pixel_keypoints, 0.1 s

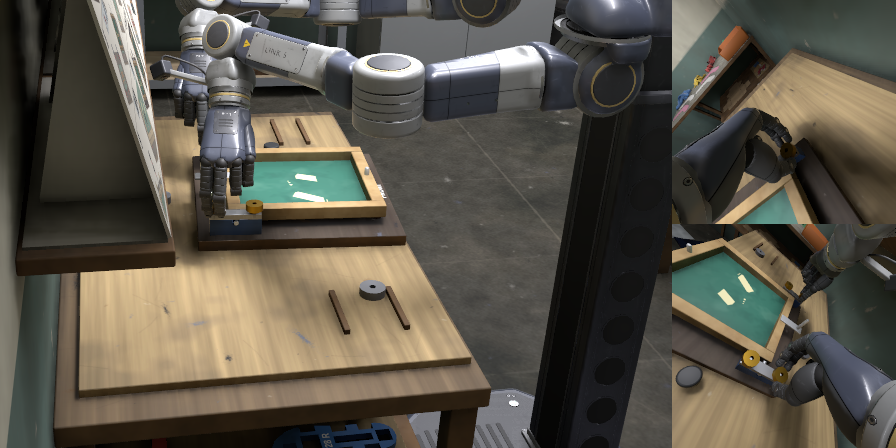R -214 -150 1691, -5 89 46, 10 46 -88, 23, tips 15 27 124, 24 65 126, 6 66 125, -10 40 66, -22 39 59. L -174 -31 1462, -5 89 45, -2 -46 89, 23, tips 15 -27 124, 24 -65 125, 6 -66 125, -10 -40 66, -21 -39 59. Base. Camera 727, 5 -89 -46

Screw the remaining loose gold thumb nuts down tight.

R372264500373360499372372501t500499500i500494500m500496500r500500500l501500499 L380352499381459497379475501t500496500i500505500m500504500r500500500l500500500 B500500500
